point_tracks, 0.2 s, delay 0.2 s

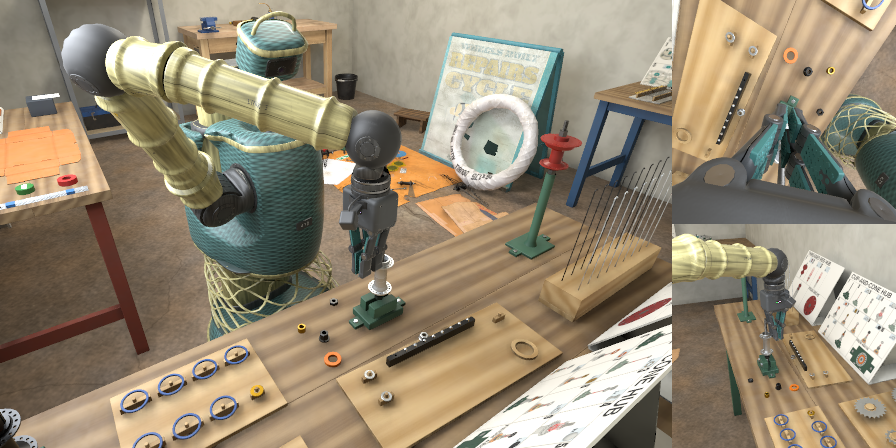R 56 70 755, 0 86 51, -67 -38 64, 5. Base. Camera 622, 0 -85 -52
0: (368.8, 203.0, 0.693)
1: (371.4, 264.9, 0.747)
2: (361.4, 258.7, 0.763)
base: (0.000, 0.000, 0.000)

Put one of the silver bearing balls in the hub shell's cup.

0: (372.7, 199.1, 0.718)
1: (374.3, 258.9, 0.772)
2: (365.7, 253.8, 0.787)
